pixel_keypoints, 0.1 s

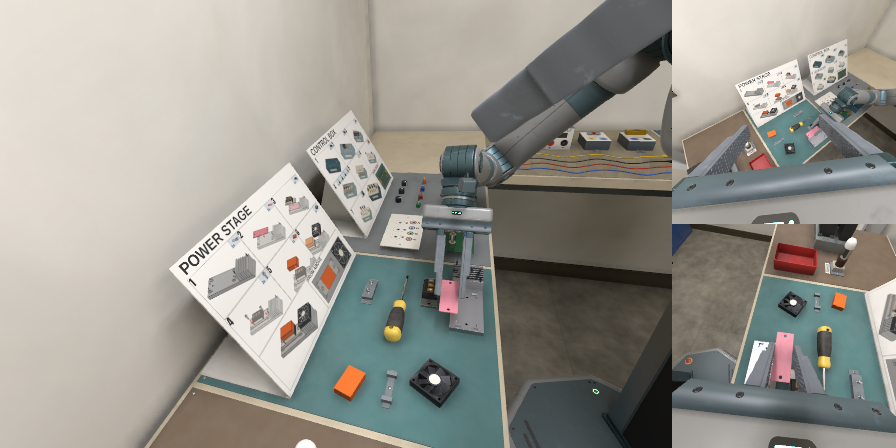R 225 131 677, -12 99 -8, -94 -8 32, 33. L 150 -101 242, -37 29 88, 72 -50 47, 128. Camera 556, -10 -85 -51

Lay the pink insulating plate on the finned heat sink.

R635518519642608522618603519 L913080501749244500657341500
